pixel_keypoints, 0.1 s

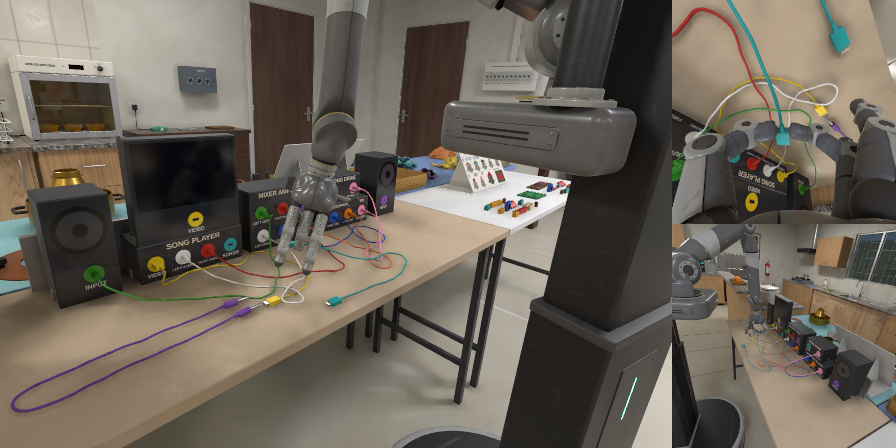R -87 49 875, -30 90 31, -1 32 -95, 12, tips 0 -20 158, 30 95 176, 0 16 160, -30 95 177. Base. Camera 437, 4 -95 -32

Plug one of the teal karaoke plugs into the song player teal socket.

R464463506453529506450534520t500524484i500500500m500466476r500499500 B500500500
